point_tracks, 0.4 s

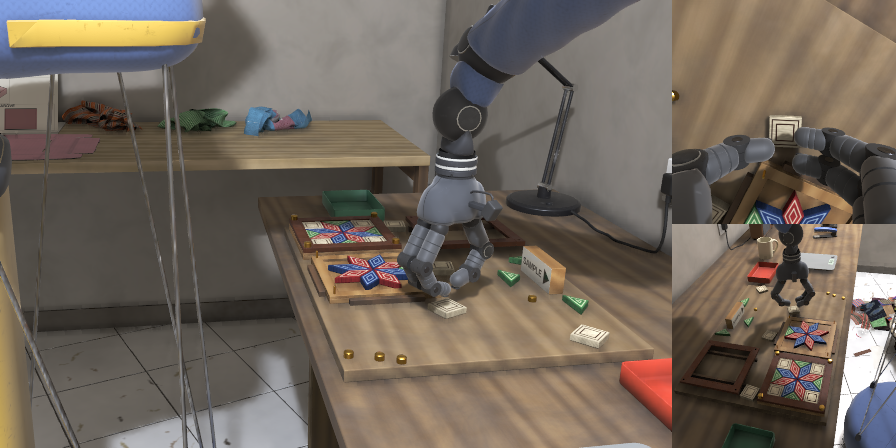R 167 97 1168, -3 95 30, -83 14 -54, 19, tips 0 -22 159, 15 20 160, -15 20 160. Camera 497, 3 -95 -30
0: (451.4, 211.1, 1.133)
1: (455.1, 285.0, 1.179)
2: (435.8, 289.9, 1.158)
3: (0.000, -0.022, 0.159)
4: (0.015, 0.020, 0.160)
5: (-0.015, 0.020, 0.160)

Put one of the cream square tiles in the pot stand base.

0: (452.9, 213.4, 1.128)
1: (456.6, 287.3, 1.175)
2: (437.3, 292.4, 1.153)
